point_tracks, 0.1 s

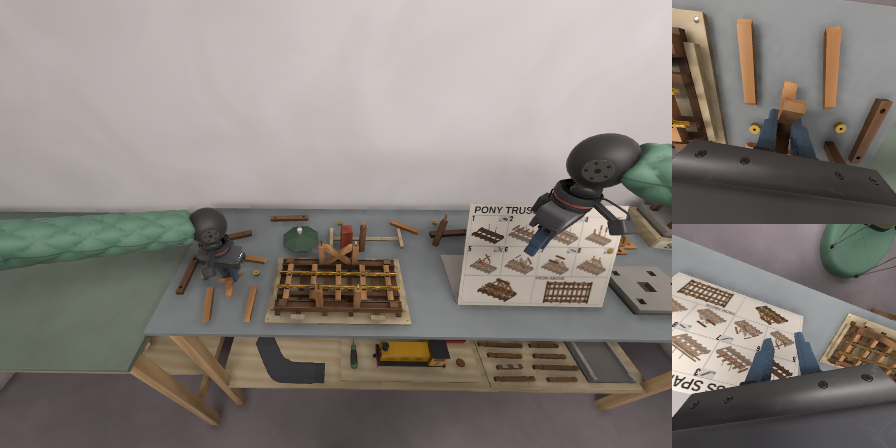R 439 49 578, 0 73 68, -85 36 -38, 30. L -310 155 783, 0 73 69, -99 -10 11, 17. Base. Head 1 43. Camera 1595, 0 -73 -69
0: (568.6, 202.2, 0.496)
1: (542.0, 240.8, 0.587)
2: (529.1, 249.7, 0.568)
10: (217.9, 248.6, 0.700)
11: (224.4, 274.6, 0.785)
12: (236.4, 276.1, 0.781)
base: (0.000, 0.000, 0.000)
head: (0.025, 0.750)

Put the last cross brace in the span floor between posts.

0: (568.7, 202.2, 0.496)
1: (542.0, 240.8, 0.587)
2: (529.2, 249.7, 0.568)
10: (221.5, 239.2, 0.668)
11: (230.8, 267.4, 0.752)
12: (237.3, 268.9, 0.748)
head: (0.023, 0.749)
